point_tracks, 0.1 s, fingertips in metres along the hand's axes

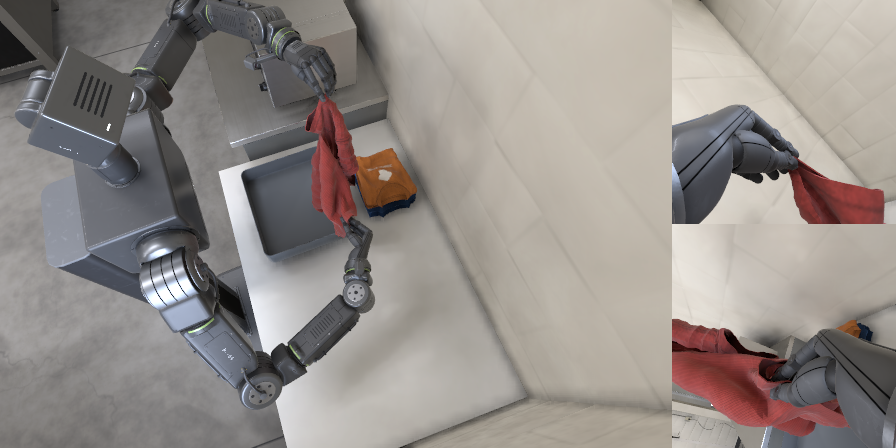R 27 -13 953, -60 -77 23, 76 -45 46, 0, tips 11 33 105, 18 41 105, 2 40 106, -10 38 102, -23 40 92. L -27 -262 754, 53 78 34, -38 -14 91, 0, tips 14 -38 105, 19 -45 106, 2 -39 106, -10 -38 102, -23 -40 91. Base. Camera 1208, -5 -40 -92
0: (374.5, 254.9, 0.925)
1: (342.4, 219.8, 0.948)
2: (348.2, 216.3, 0.958)
3 thumb: (0.011, 0.033, 0.105)
4 index: (0.018, 0.041, 0.105)
5 middle: (0.002, 0.040, 0.106)
6 ring: (-0.010, 0.038, 0.102)
7 little: (-0.023, 0.040, 0.092)
10: (287.8, 38.1, 0.713)
11: (320.1, 94.8, 0.763)
12: (323.5, 93.1, 0.745)
13 thumb: (0.014, -0.038, 0.105)
14 index: (0.019, -0.045, 0.106)
15 middle: (0.002, -0.039, 0.106)
16 ring: (-0.010, -0.038, 0.102)
17 little: (-0.023, -0.040, 0.091)
base: (0.000, 0.000, 0.000)

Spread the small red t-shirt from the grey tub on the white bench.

0: (374.4, 259.9, 0.901)
1: (344.2, 222.9, 0.936)
2: (350.7, 219.6, 0.944)
3 thumb: (0.015, 0.059, 0.093)
4 index: (0.016, 0.027, 0.098)
5 middle: (0.004, 0.032, 0.102)
6 ring: (-0.010, 0.039, 0.102)
10: (287.7, 38.6, 0.712)
11: (320.7, 94.9, 0.763)
12: (324.3, 93.2, 0.744)
13 thumb: (0.016, -0.064, 0.093)
14 index: (0.016, -0.028, 0.099)
15 middle: (0.004, -0.032, 0.102)
17 little: (-0.023, -0.041, 0.091)
